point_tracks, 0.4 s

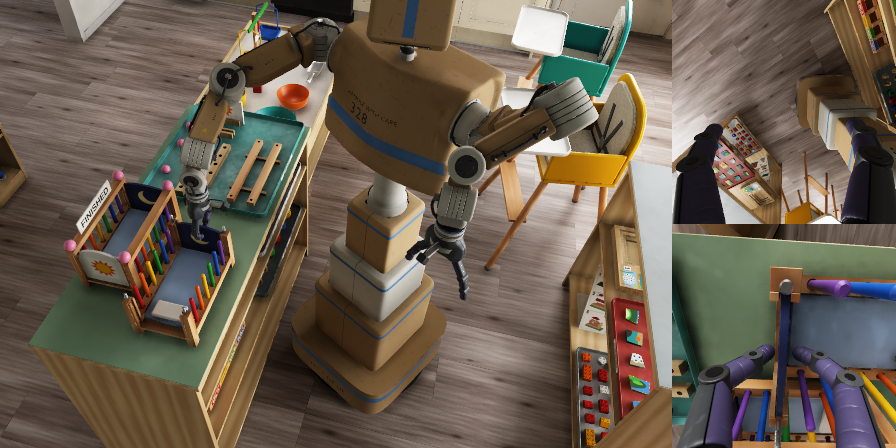R -386 19 1674, -7 65 76, -23 73 -64, 18, tips 0 -18 146, 0 17 146. L 220 111 1265, -3 65 76, -72 -54 43, 126, tips 0 75 146, 0 -74 147. Base. Camera 1439, 4 -65 -76
0: (197.6, 201.5, 1.583)
1: (204.5, 224.6, 1.686)
2: (199.6, 234.3, 1.661)
3: (0.000, -0.018, 0.146)
4: (0.000, 0.017, 0.146)
10: (445.1, 239.1, 1.174)
11: (409.3, 254.7, 1.296)
12: (462.5, 293.3, 1.233)
13: (0.000, 0.075, 0.146)
14: (0.000, -0.074, 0.147)
base: (0.000, 0.000, 0.000)

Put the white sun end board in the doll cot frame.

0: (196.1, 177.1, 1.557)
1: (203.8, 201.1, 1.663)
2: (197.8, 212.6, 1.633)
3: (0.000, -0.022, 0.146)
4: (0.000, 0.021, 0.147)
10: (445.3, 239.2, 1.173)
11: (409.6, 254.8, 1.296)
12: (462.8, 293.4, 1.233)
